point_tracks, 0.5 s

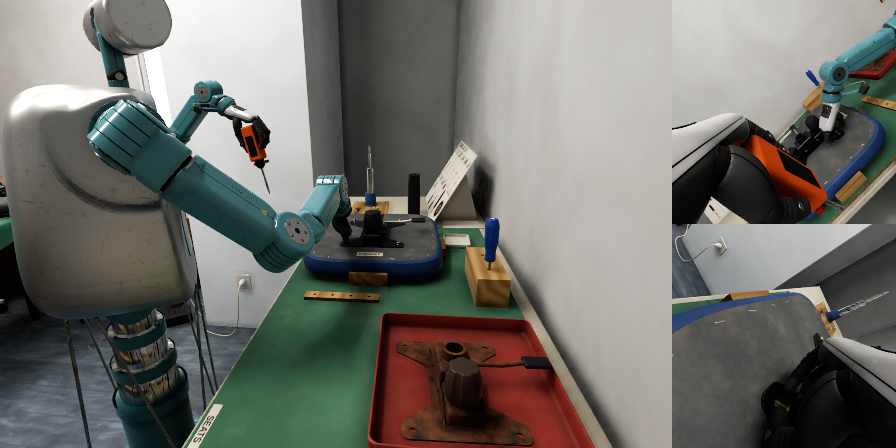R 36 58 1133, 32 89 31, -2 -32 95, 7, tips 17 31 106, 18 64 108, 7 43 73. L -253 -241 1212, 25 93 25, -93 16 33, 36, tips 16 -22 124, 21 -72 126, 4 -73 125. Base. Camera 492, -5 -95 -32
0: (333.9, 205.4, 1.096)
1: (347.6, 244.7, 1.120)
2: (347.1, 241.2, 1.146)
3: (0.017, 0.031, 0.106)
4: (0.018, 0.064, 0.108)
5: (0.007, 0.043, 0.073)
10: (241.4, 106.4, 1.182)
11: (245.7, 147.4, 1.222)
12: (261.3, 143.4, 1.203)
13: (0.016, -0.022, 0.124)
14: (0.021, -0.072, 0.126)
15: (0.004, -0.073, 0.125)
base: (0.000, 0.000, 0.000)

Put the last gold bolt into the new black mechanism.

0: (343.2, 203.8, 1.094)
1: (349.7, 244.9, 1.119)
2: (348.3, 241.6, 1.145)
4: (0.018, 0.063, 0.108)
5: (0.007, 0.043, 0.074)
10: (241.3, 106.0, 1.181)
11: (247.7, 146.6, 1.219)
12: (259.1, 143.6, 1.205)
13: (0.019, -0.052, 0.114)
14: (0.020, -0.049, 0.119)
15: (0.004, -0.066, 0.123)
